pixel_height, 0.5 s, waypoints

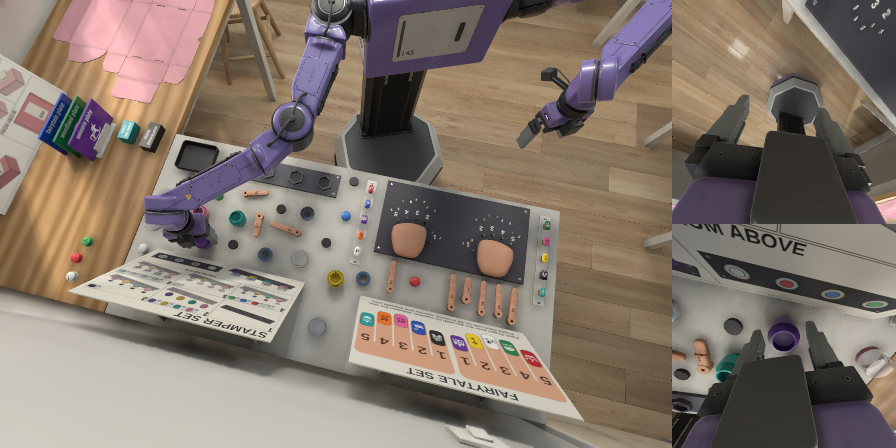R -389 951 242, 2 100 -8, -99 0 -16, 60. L 489 819 469, 0 100 0, -96 0 -27, 94. Base. Camera 984, -2 96 29, 100 3 0

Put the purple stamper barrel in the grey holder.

R201240026500500500460 L541135165
